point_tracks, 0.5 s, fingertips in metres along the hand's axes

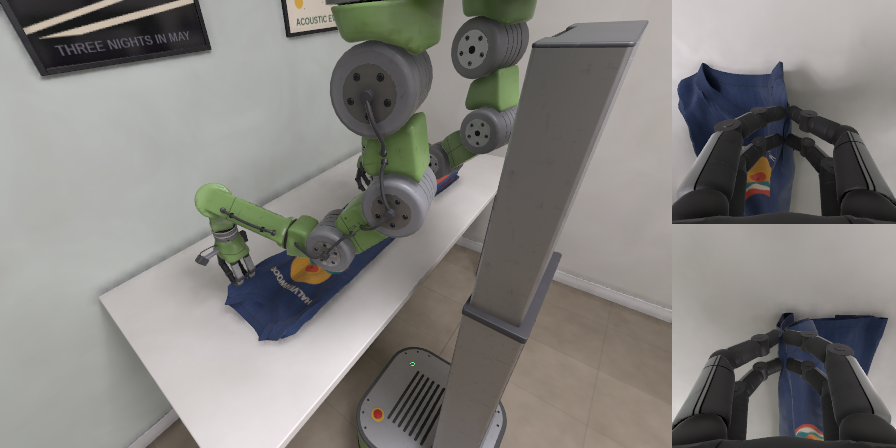R 131 -136 1212, 4 80 60, 75 37 -55, 0, tips 19 -9 143, 18 6 142, -18 8 143, -18 -8 143. L -266 148 859, 5 80 60, -75 -36 55, 0, tips 19 10 144, 18 -6 142, -18 -8 143, -18 8 144. Base. Camera 694, -8 -82 -57
0: (368.9, 160.1, 1.140)
1: (366.2, 187.6, 1.217)
2: (370.3, 189.1, 1.206)
3 thumb: (0.019, -0.009, 0.143)
4 index: (0.018, 0.006, 0.142)
5 middle: (-0.018, 0.008, 0.143)
6 ring: (-0.018, -0.008, 0.143)
10: (228.7, 243.2, 0.788)
11: (237.4, 274.4, 0.865)
12: (241.7, 277.8, 0.853)
13 thumb: (0.019, 0.010, 0.144)
14 index: (0.018, -0.006, 0.142)
15 middle: (-0.018, -0.008, 0.143)
16 ring: (-0.018, 0.008, 0.144)
base: (0.000, 0.000, 0.000)

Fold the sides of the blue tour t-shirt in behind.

0: (360.1, 164.8, 1.180)
1: (359.6, 191.8, 1.253)
2: (363.6, 193.1, 1.241)
3 thumb: (0.019, 0.018, 0.126)
4 index: (0.018, -0.030, 0.116)
5 middle: (-0.018, -0.030, 0.115)
6 ring: (-0.018, 0.030, 0.115)
10: (223.4, 245.9, 0.827)
11: (233.5, 276.8, 0.900)
12: (237.4, 279.8, 0.888)
13 thumb: (0.019, -0.019, 0.126)
14 index: (0.018, 0.031, 0.115)
15 middle: (-0.018, 0.031, 0.114)
16 ring: (-0.018, -0.031, 0.114)
